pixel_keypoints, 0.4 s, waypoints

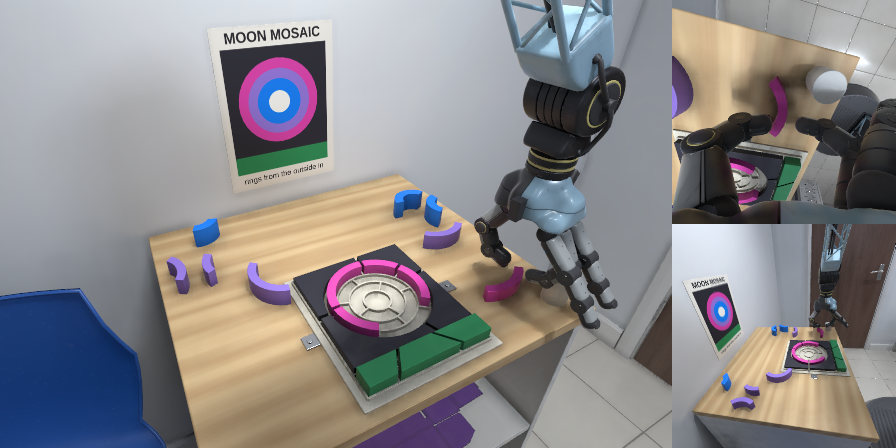R 289 74 651, 0 83 55, 60 44 -66, 28, tips 0 -27 158, 30 122 160, 0 24 160, -30 125 157. Base. Camera 470, -1 -84 -55

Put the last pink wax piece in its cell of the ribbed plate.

R693490520665574511685592524t500505500i500503497m500492500r500501500 B500500500
